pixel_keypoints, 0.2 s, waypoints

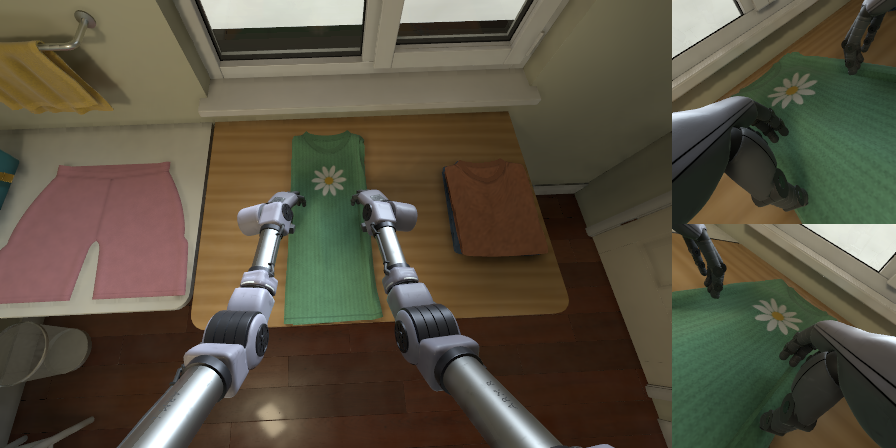R 80 -34 962, -18 38 91, -33 -89 31, 71, tips 14 3 124, 24 90 125, 5 90 125, -15 90 121, -37 89 109. L -127 -28 959, 18 38 91, -27 91 -32, 71, tips 14 -4 125, 24 -90 125, 5 -90 125, -15 -90 122, -37 -90 109. Base. Camera 921, 0 -36 -93

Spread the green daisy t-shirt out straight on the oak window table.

R534460510t500500500i500499500m500499500r500500500l500501500 L449463511457505511465471508t500500500i500500500m500500500r500500500l500500500
